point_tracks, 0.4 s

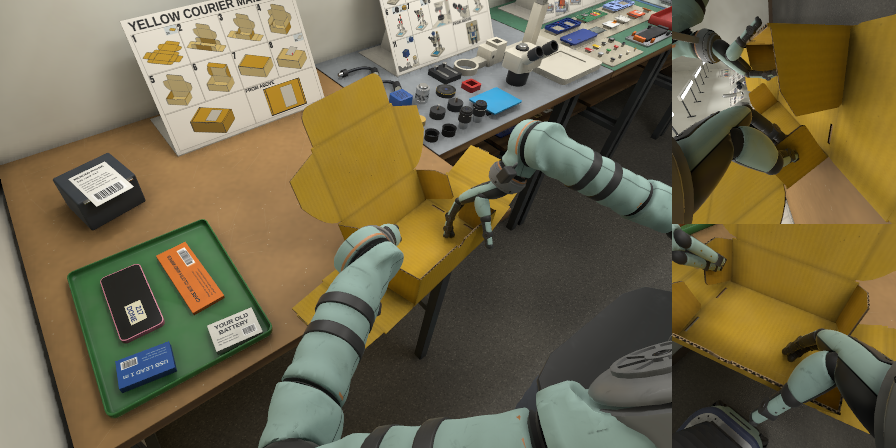R 244 25 829, -9 98 17, -61 -19 77, 76, tips 13 -7 104, 18 83 105, 5 80 104. L 52 33 786, -42 9 90, -80 44 -41, 0, tips 14 -33 103, 18 -42 106, 6 -42 104. Base. Camera 647, 0 -69 -72
0: (475.9, 171.6, 0.809)
1: (489.1, 241.9, 0.792)
2: (445.7, 231.0, 0.865)
3: (0.013, -0.007, 0.104)
4: (0.018, 0.083, 0.105)
5: (0.005, 0.080, 0.104)
10: (402.4, 237.9, 0.677)
11: (360.0, 244.3, 0.782)
12: (368.8, 239.1, 0.790)
13: (0.014, -0.033, 0.103)
14: (0.018, -0.042, 0.106)
15: (0.006, -0.042, 0.104)
base: (0.000, 0.000, 0.000)

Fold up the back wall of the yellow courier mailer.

0: (460.1, 169.3, 0.829)
1: (480.6, 233.6, 0.799)
2: (448.8, 233.7, 0.862)
3: (0.013, 0.005, 0.107)
4: (0.018, 0.075, 0.106)
5: (0.004, 0.079, 0.105)
10: (401.2, 239.6, 0.682)
11: (359.6, 246.7, 0.786)
12: (368.3, 241.6, 0.794)
13: (0.020, -0.068, 0.081)
14: (0.014, -0.015, 0.088)
15: (0.004, -0.032, 0.098)
